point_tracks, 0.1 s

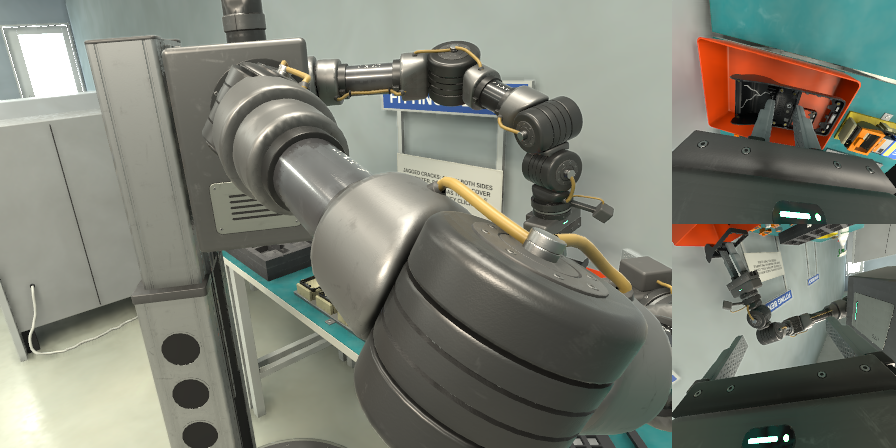R 305 51 578, -11 -33 94, -99 11 -8, 110. L 417 86 908, 21 88 42, -79 40 -46, 26. Base. Camera 553, -8 -94 -34
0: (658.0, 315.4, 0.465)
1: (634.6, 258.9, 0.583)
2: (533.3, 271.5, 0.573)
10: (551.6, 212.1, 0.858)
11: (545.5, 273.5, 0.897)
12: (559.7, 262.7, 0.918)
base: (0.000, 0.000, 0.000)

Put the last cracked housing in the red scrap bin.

0: (657.3, 314.7, 0.466)
1: (634.1, 258.4, 0.583)
2: (532.8, 271.0, 0.573)
10: (551.2, 212.3, 0.858)
11: (546.7, 272.5, 0.900)
12: (557.8, 263.9, 0.917)
base: (0.000, 0.000, -0.001)
